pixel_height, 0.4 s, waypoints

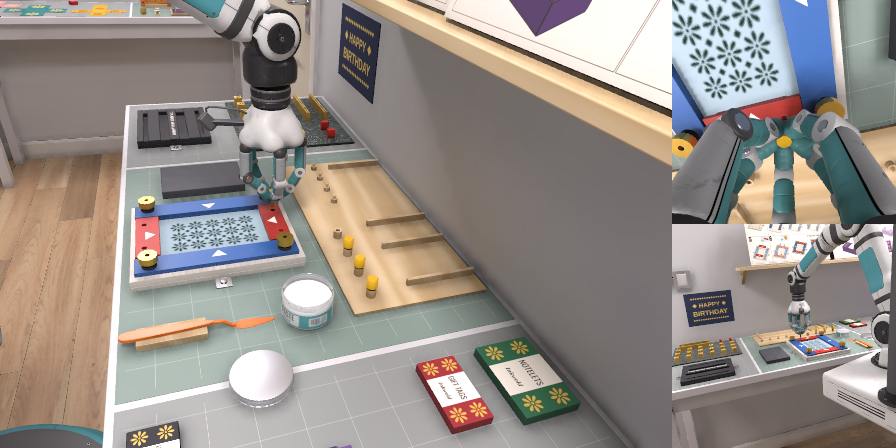R -82 405 714, 0 100 0, 77 0 63, 9, tips 0 -12 145, 12 -4 146, 8 10 146, -7 10 146, -12 -3 146. Base. Camera 462, 3 55 84, 100 -6 0

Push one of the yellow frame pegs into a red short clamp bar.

R271191054500500500527t500529476i459513458m473466457r526466458l541512457 B500500500
